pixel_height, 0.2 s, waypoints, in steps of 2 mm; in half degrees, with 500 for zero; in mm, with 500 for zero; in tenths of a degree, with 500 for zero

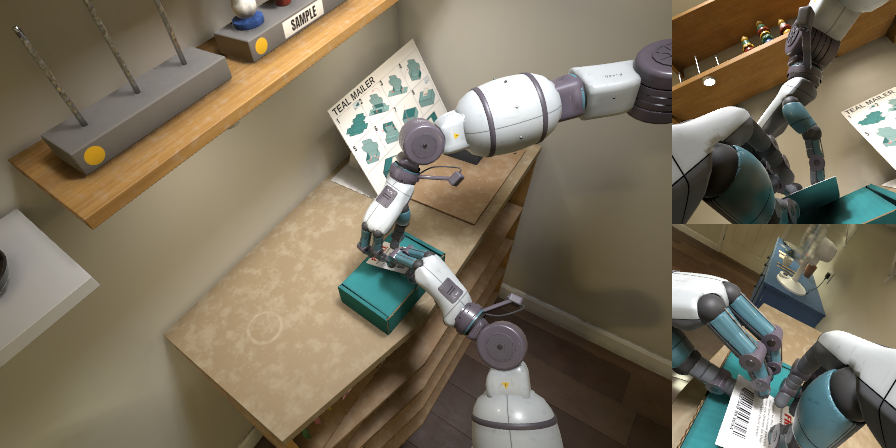R 9 745 578, -3 100 -2, -79 -3 -61, 20, tips 21 37 153, 30 78 154, 6 78 154. L 39 744 525, -56 50 66, 41 86 -31, 18, tips 21 -39 153, 30 -77 155, 6 -77 154. Base. Camera 1722, -11 74 66, 99 14 0

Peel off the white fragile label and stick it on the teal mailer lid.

R387247489500500500499t500500500i500500500m500500500 L400264488500501500500t500500500i500500500m500500500 B500500500
